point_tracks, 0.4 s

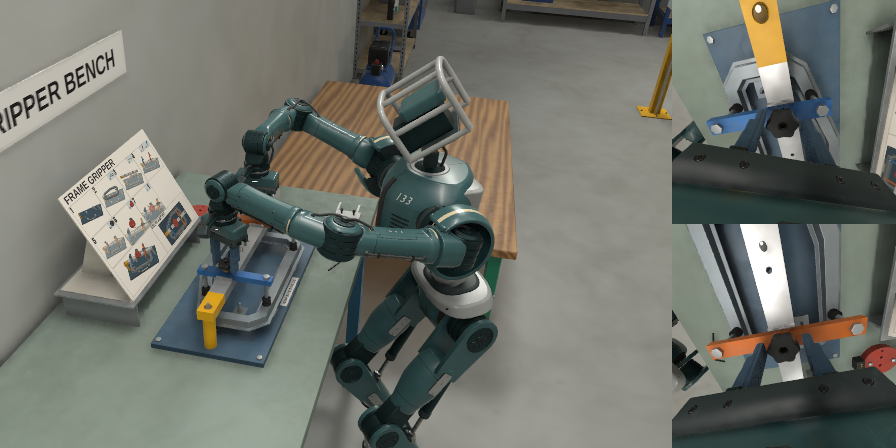R -216 -34 1821, -5 85 52, -98 -13 12, 50. L -269 94 1602, -5 86 51, -81 -33 49, 49. Base. Camera 1086, 5 -86 -51
0: (256.2, 171.9, 1.759)
1: (269.3, 212.4, 1.817)
2: (244.6, 209.2, 1.825)
10: (222.5, 219.1, 1.541)
11: (214.3, 256.7, 1.619)
12: (234.9, 266.9, 1.585)
base: (0.000, 0.000, 0.000)

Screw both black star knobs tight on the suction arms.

0: (256.1, 171.7, 1.759)
1: (267.6, 207.0, 1.840)
2: (246.0, 214.2, 1.801)
10: (222.3, 219.1, 1.541)
11: (211.9, 258.6, 1.611)
12: (237.2, 265.0, 1.592)
